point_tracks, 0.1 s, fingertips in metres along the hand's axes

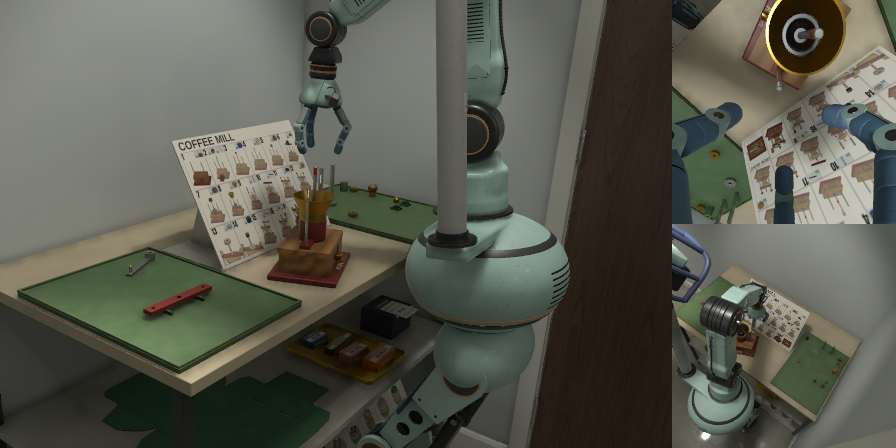R -43 -176 1470, -9 95 31, -98 -14 14, 72, tips 0 -47 147, 38 22 147, -36 21 147. Base. Camera 563, 6 -95 -32
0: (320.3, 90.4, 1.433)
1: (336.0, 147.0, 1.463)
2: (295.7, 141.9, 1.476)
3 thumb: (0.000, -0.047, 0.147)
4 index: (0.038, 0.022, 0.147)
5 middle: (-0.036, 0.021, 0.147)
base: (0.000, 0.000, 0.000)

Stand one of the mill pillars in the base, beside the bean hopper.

0: (320.9, 90.4, 1.485)
1: (331.8, 144.4, 1.518)
2: (301.9, 140.7, 1.528)
3 thumb: (0.000, -0.036, 0.147)
4 index: (0.027, 0.016, 0.147)
5 middle: (-0.026, 0.015, 0.147)
